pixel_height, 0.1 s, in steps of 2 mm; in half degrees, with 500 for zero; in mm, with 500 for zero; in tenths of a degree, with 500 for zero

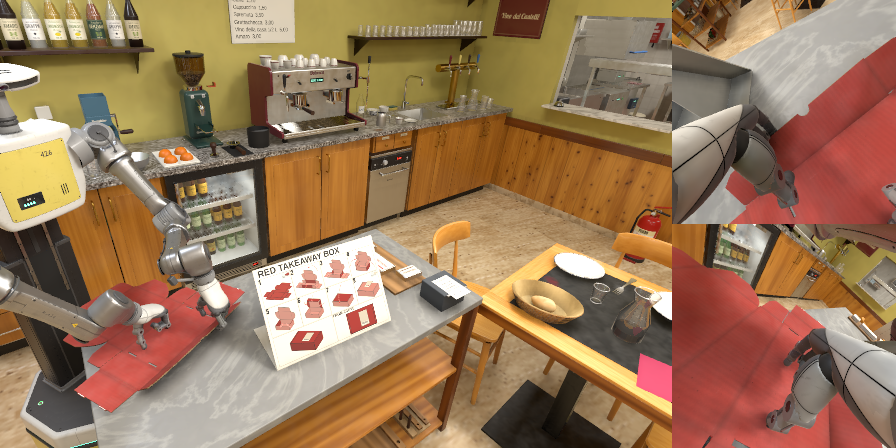R -540 905 884, 1 100 1, 43 -1 90, 52, tips 11 3 133, 17 96 136, 6 47 80, -11 43 71. L -379 882 924, -29 94 17, -81 -34 49, 29, tips 15 -21 122, 16 -85 124, 7 -47 80, -11 -44 71. Base. Camera 1723, 1 49 87, 100 -3 0

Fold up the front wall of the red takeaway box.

R155336404500500500496t501505501i500501499m500500500r500500500 L201313429496500493496t500501500i501509498r500500500 B500500500
